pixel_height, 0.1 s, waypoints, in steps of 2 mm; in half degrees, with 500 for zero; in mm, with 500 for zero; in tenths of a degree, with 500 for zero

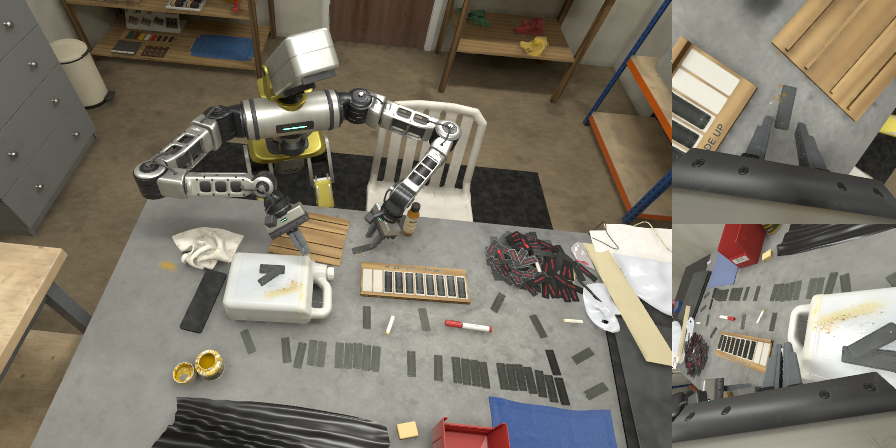R -44 948 600, 51 70 -50, -86 39 -34, 1. L 166 1103 744, -32 94 -10, -30 0 95, 33. Base. Camera 1848, 4 81 59, 100 -4 0

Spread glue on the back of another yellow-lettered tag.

R319238445502502492499 L371239373500499500500 B500500500
